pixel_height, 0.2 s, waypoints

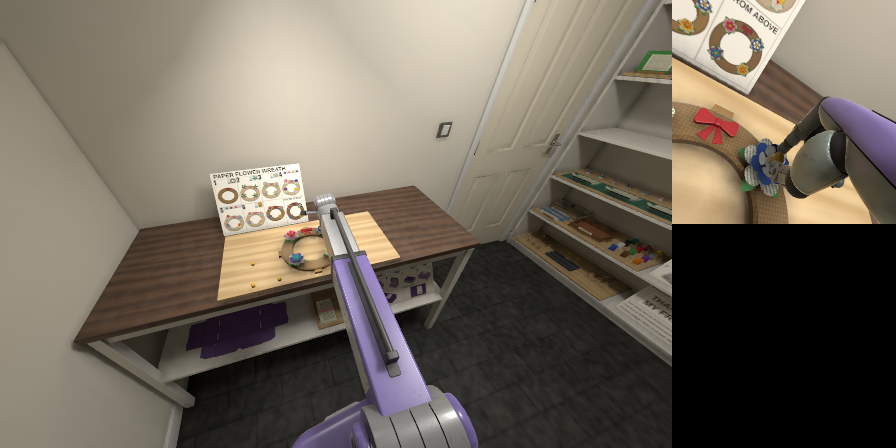R -59 651 811, 0 100 5, -4 -5 100, 0, tips 15 38 122, 15 64 122, 6 35 81, -8 30 74, -18 32 66. Base. Camera 735, 0 62 78, 100 0 0

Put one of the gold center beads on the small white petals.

R322224081t500503499i500497499m500500500r500500499l501500500 B500500500
